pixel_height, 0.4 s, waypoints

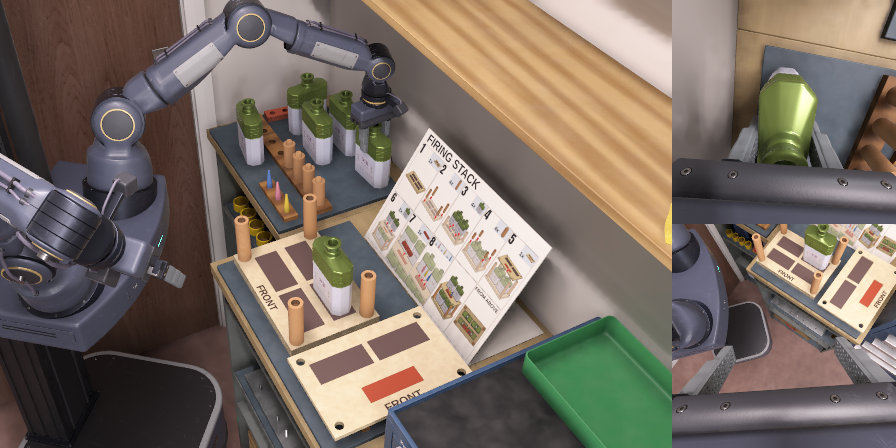R -275 860 848, 21 84 50, 93 0 -38, 110. L 106 1184 1598, 0 100 -1, -84 0 -54, 46. Base. Camera 1300, 1 67 74, 100 -1 0

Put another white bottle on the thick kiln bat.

R141267440500500500500 L373136134500500500494 B500500500
